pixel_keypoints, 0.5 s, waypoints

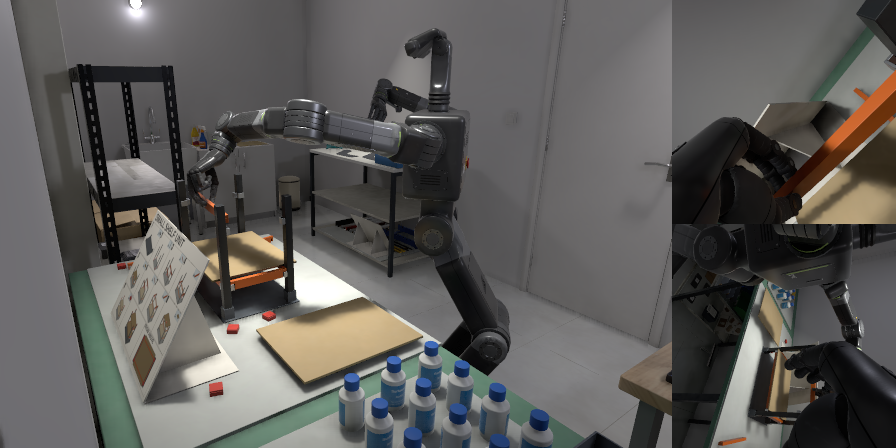R 137 -383 1840, -55 84 -1, 30 19 -94, 96, tips 15 -12 123, 21 106 124, 4 106 125, -13 107 121, -27 101 104. L -357 -62 1246, 17 98 4, 87 -17 47, 6, tips 15 -34 124, 24 -55 125, 5 -54 125, -9 -40 61, -19 -37 57. Base. Camera 598, 0 -95 -30

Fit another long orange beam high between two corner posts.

Rt500500500i500500500m500500500r500500500l499503498 L356402491368465489362467492t502480493i498510496m501509496r500500500l501500500 B500500500
